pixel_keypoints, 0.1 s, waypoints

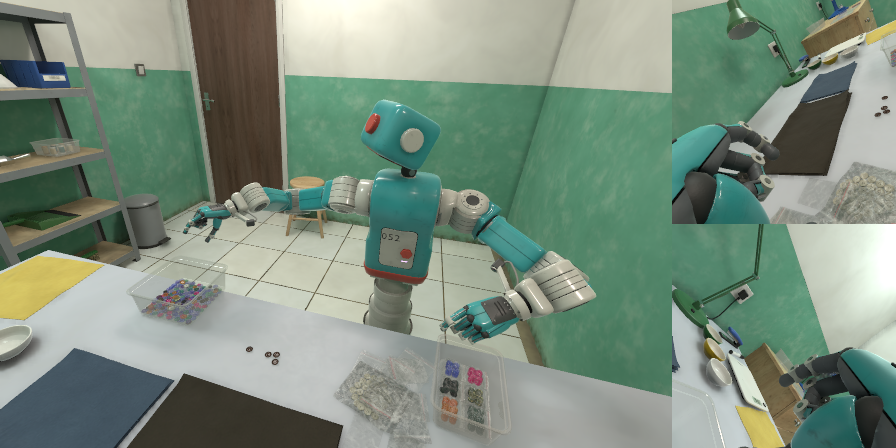R -326 26 718, -54 84 0, -60 -39 -70, 30, tips 10 4 82, 10 58 83, 4 29 49, -6 27 43, -14 26 40. L 183 164 481, -49 64 60, 82 10 56, 30, tips 10 -4 72, 10 -58 73, 4 -29 49, -6 -27 44, -14 -26 39. Camera 522, 4 -90 -44

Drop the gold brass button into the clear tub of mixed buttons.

R391448503374518504352505498t500499500i500500500m500500500l499500500 L677596502625651504603656498t500500500i500499500m500500499r500500499l500500500
